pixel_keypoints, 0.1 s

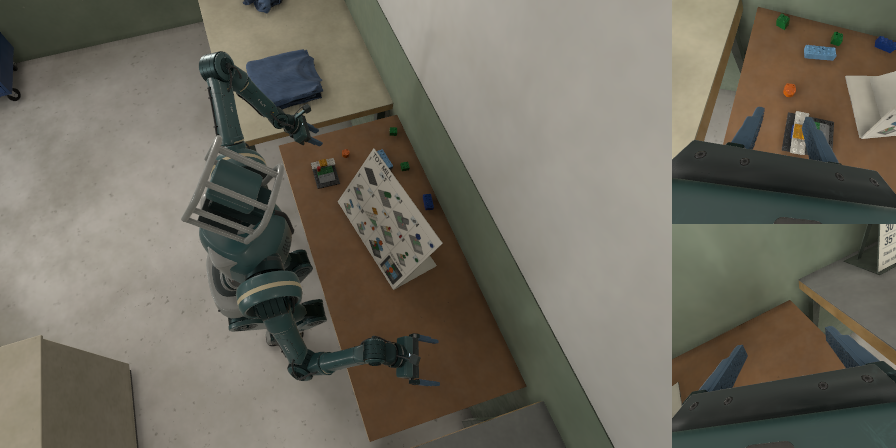R 291 410 1257, 88 26 39, -7 89 -44, 110. L -74 -345 1676, 65 17 74, 25 87 -42, 54. Base. Camera 1503, -2 -43 -90

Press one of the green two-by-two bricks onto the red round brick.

R563695500 L459354500 B500532500
